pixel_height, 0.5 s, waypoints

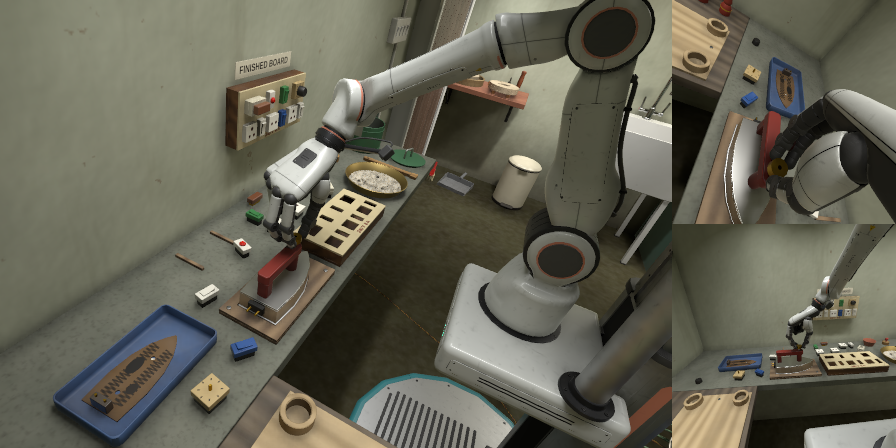R 1 496 671, 0 100 0, -70 0 -71, 19, tips 22 46 176, 34 87 178, 9 85 177, -14 61 80, -31 60 72. Camera 642, 10 56 82, 99 -17 0

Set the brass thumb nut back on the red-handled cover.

R294235140500500500485t501512496i498492498m500495498r499500500l501500500
